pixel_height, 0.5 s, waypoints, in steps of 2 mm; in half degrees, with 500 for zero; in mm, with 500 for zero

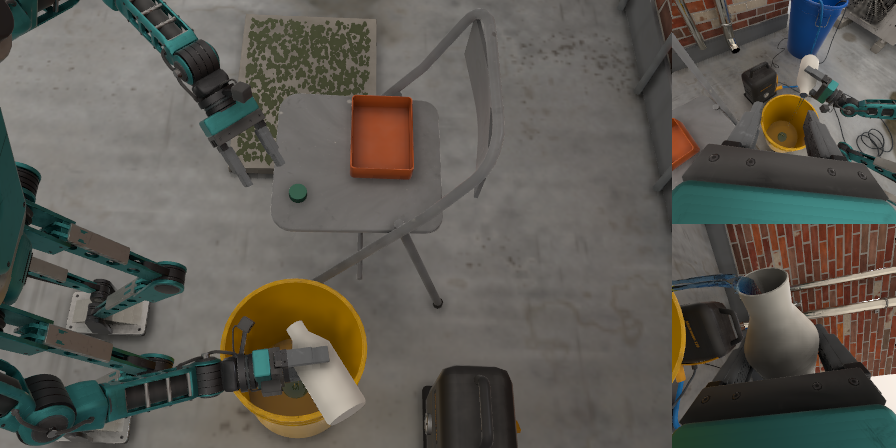R 0 1250 342, 99 0 14, 0 -100 2, 80. L -108 1038 623, 51 57 -64, -78 0 -62, 58. Camera 1807, 2 89 45, 100 -2 0

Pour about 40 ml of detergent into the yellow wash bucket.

R321361279500500500490 L261169384
